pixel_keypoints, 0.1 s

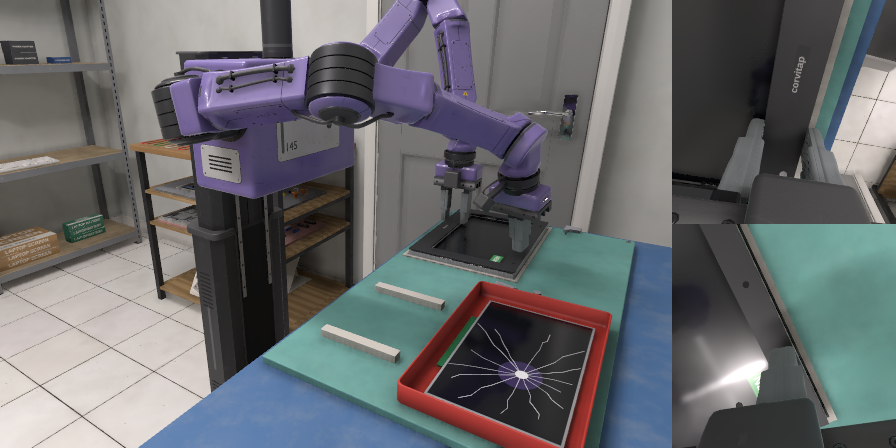R 350 36 892, 22 84 50, 66 25 -70, 0. L 276 -19 1092, 1 94 35, -83 -19 52, 34. Base. Camera 400, -1 -94 -35

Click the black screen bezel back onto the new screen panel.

R682450524679526524689531525 L621413501608485498626491503
